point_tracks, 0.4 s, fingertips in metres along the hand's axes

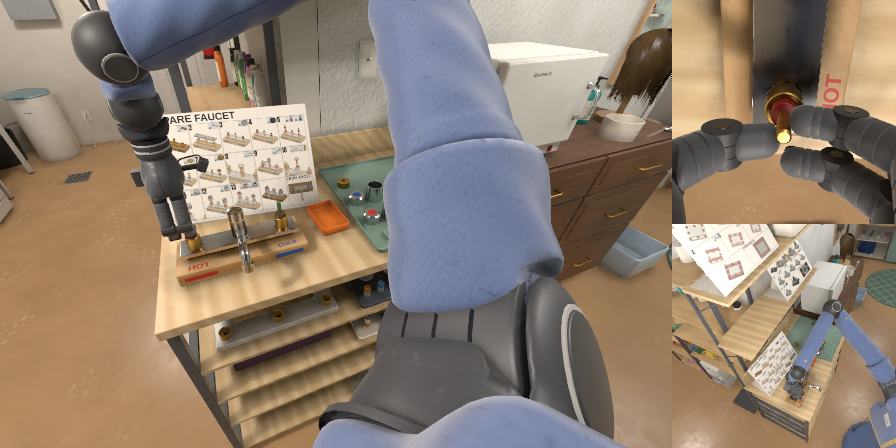R -333 13 655, -1 79 61, 38 57 -73, 2, tips 0 -14 159, 15 12 160, -15 9 159. Base. Head -56 37. Camera 520, 0 -79 -61
0: (165.0, 180.7, 0.581)
1: (183.6, 225.8, 0.663)
2: (183.7, 231.7, 0.647)
3 thumb: (0.000, -0.014, 0.159)
4 index: (0.015, 0.012, 0.160)
5 middle: (-0.015, 0.009, 0.159)
base: (0.000, 0.000, 0.000)
head: (-0.979, 0.650)

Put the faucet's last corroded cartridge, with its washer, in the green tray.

0: (162.0, 172.0, 0.570)
1: (181.2, 217.1, 0.657)
2: (181.3, 226.8, 0.630)
3 thumb: (0.000, -0.021, 0.159)
4 index: (0.015, 0.020, 0.160)
5 middle: (-0.015, 0.019, 0.160)
